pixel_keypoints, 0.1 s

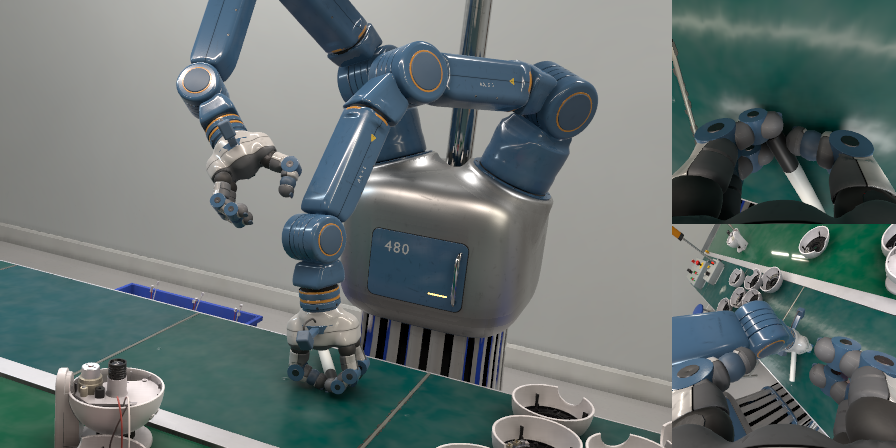R -105 -34 1176, 47 80 -38, -87 49 -5, 50, tips 0 -37 109, 15 36 110, -15 36 110. L -11 234 1188, 9 98 16, -96 5 26, 6, tips 0 14 105, 18 -10 105, -18 -21 110. Camera 1281, 9 -97 -24

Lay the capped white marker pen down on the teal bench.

R394372500449446500406483500t500501500i500500500m500500500 L484617500471734504511734496t500522502i498480504m503484498
